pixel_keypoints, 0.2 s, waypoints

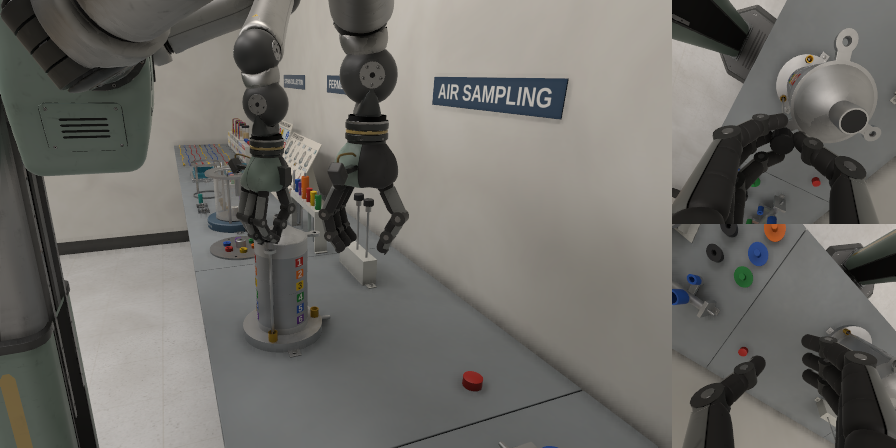R 41 23 655, -1 95 32, -91 -14 39, 42, tips 0 -31 145, 23 29 147, 0 29 147, -23 28 146. L -124 17 812, -3 94 33, 65 -23 72, 20, tips 0 18 144, 23 -5 142, 0 -20 147, -23 -5 143. Base. Camera 527, 2 -95 -32

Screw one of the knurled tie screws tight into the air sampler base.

R529404498547527497507517500t500500500i500500500m500500500r500500500 L430417494439511481425514505t500483493i500498501m500516495r500500501 B500500500
